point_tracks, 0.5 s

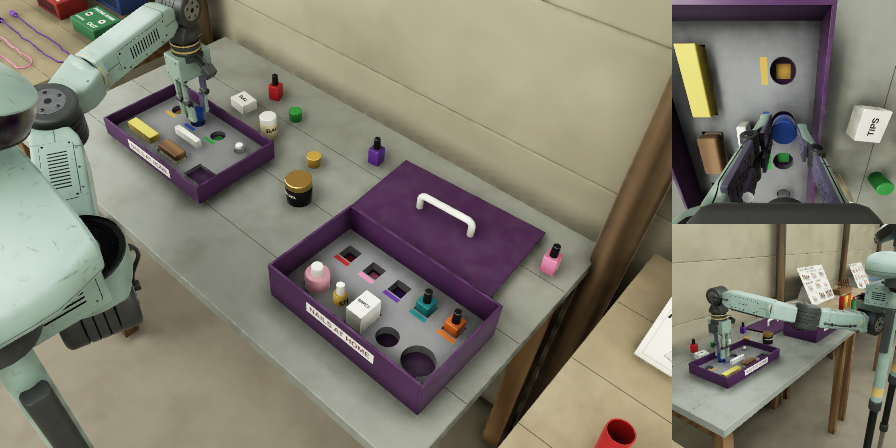R -318 -265 1445, -1 70 71, 69 -51 51, 30. Base. Camera 914, 1 -70 -71
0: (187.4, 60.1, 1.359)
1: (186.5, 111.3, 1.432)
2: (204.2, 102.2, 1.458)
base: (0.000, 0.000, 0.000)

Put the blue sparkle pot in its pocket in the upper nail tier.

0: (187.6, 62.8, 1.364)
1: (187.3, 113.3, 1.438)
2: (203.4, 104.9, 1.461)
